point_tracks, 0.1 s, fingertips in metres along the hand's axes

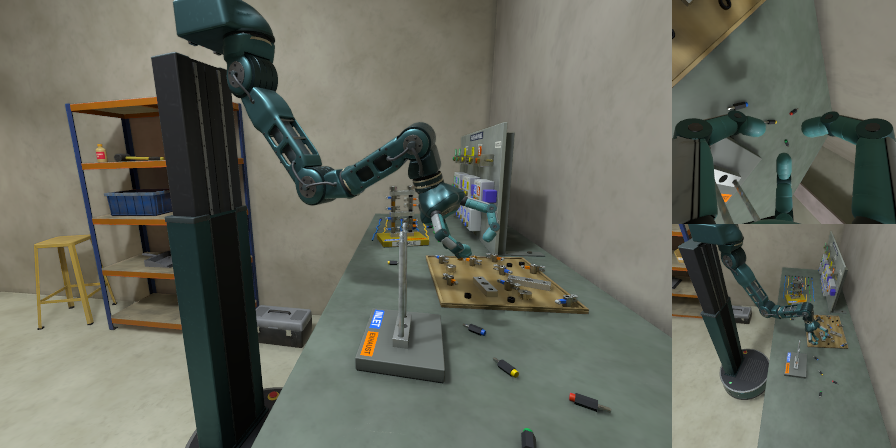R 267 51 606, 47 79 -38, 3 -45 -89, 45, tips 0 -31 136, 26 15 137, -27 15 137. Base. Camera 342, -3 -98 -20
0: (437.8, 201.3, 0.652)
1: (468.6, 255.7, 0.635)
2: (483.0, 242.9, 0.577)
3 thumb: (0.000, -0.031, 0.136)
4 index: (0.026, 0.015, 0.137)
5 middle: (-0.027, 0.015, 0.137)
base: (0.000, 0.000, 0.000)

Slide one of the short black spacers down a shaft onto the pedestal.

0: (433.3, 214.1, 0.662)
1: (463.3, 267.8, 0.648)
2: (483.9, 253.1, 0.596)
3 thumb: (0.000, -0.031, 0.137)
4 index: (0.027, 0.015, 0.137)
